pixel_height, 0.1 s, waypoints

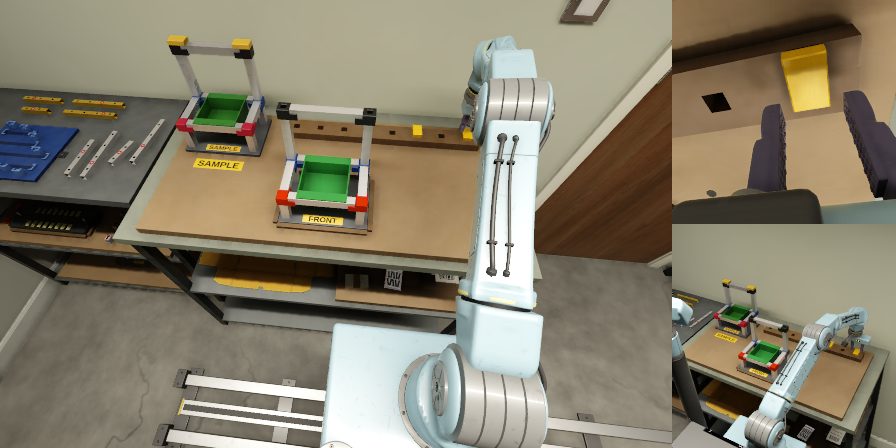R 363 576 701, 0 100 1, 99 0 -10, 36. Base. Camera 658, 0 84 55, 100 0 0

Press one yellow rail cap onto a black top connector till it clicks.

R462131064499501500500 B500501500
